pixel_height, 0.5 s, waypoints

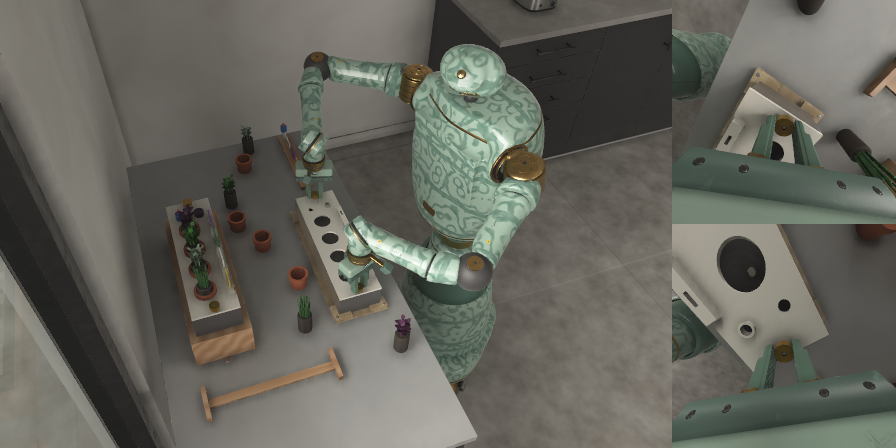R -65 1337 1407, 0 100 0, -100 0 -3, 24. L 65 1334 1039, 1 100 -1, -75 0 -66, 24. Base. Camera 1438, 0 72 69, 100 0 0

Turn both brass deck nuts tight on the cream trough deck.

R314192101501626500476 L358284104502625499476 B500500500
